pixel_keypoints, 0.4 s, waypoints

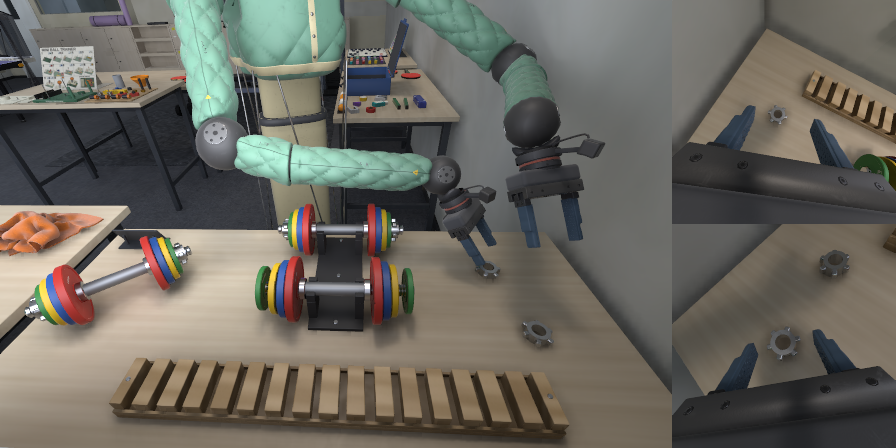R 351 62 734, 54 83 11, -62 48 -62, 74. L 383 23 546, 16 99 -6, -98 14 -15, 74. Base. Camera 1365, -3 -80 -59

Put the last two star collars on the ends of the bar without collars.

R627496507657538519649574514 L702419500
